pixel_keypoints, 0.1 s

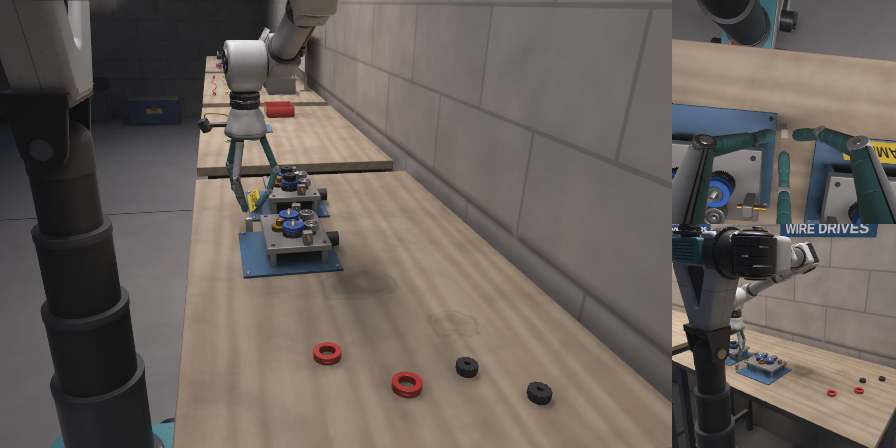R -186 -44 1129, -3 92 38, 22 -37 91, 25, tips 0 -19 200, 16 10 200, -16 9 200. Base. Camera 1281, 2 -92 -38

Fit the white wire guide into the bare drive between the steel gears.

R411401508409486511417477505t500500500i500499500m500500501 B500500500
